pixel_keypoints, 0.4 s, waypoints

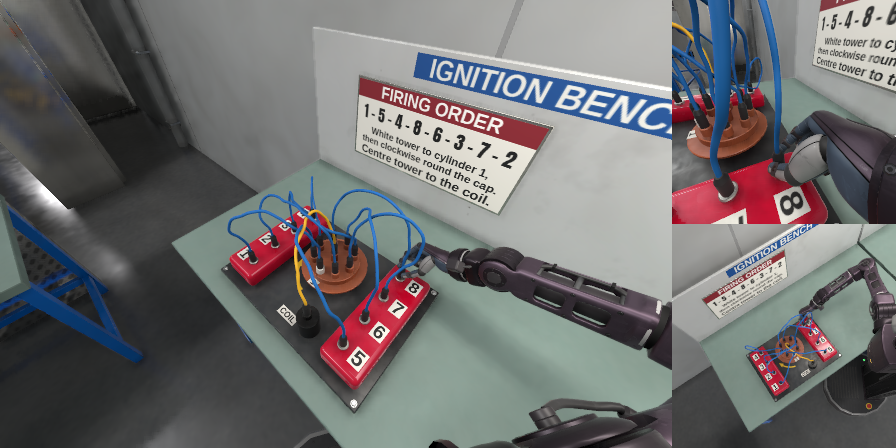R 158 106 600, -64 58 50, -12 -72 68, 8, tips 14 25 104, 14 53 106, 6 38 53, -9 36 47, -18 35 43. Base. Camera 1424, 0 -70 -72

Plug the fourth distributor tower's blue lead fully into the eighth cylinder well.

R615521494569568490566556483t500501500i500500500m500499503r500499502l500500501 B500500500
